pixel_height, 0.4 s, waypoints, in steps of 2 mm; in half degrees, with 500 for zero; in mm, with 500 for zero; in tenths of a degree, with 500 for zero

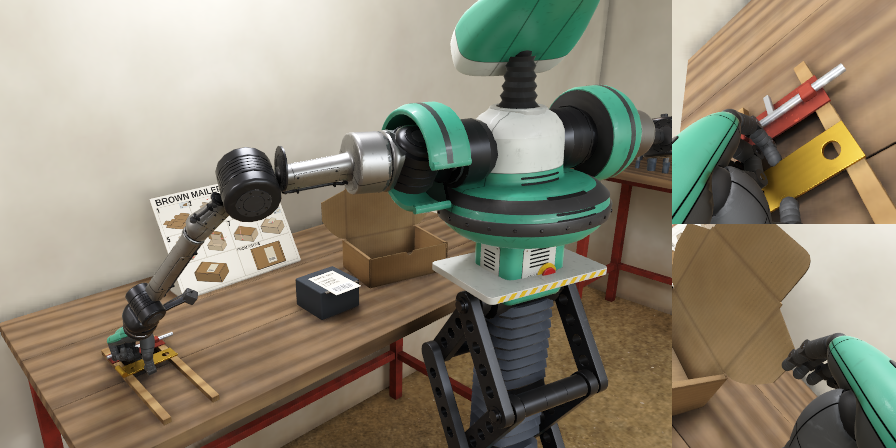R 361 513 1657, -38 90 19, -81 -43 39, 86, tips 15 -4 124, 21 98 125, 4 97 125, -13 98 122, -28 99 105. L -427 705 1072, 0 100 -1, 68 -1 -74, 18, tips 17 -23 106, 17 -69 108, 6 -44 68, -10 -40 60, -21 -39 55. Base. Camera 1559, -1 34 94, 100 3 0

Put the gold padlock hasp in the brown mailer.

R463191523500500500499t500501500i500500500m500500500r500500500l500499500 L141363432500500500485t500492498i501510497m500500496r500499497l500499497
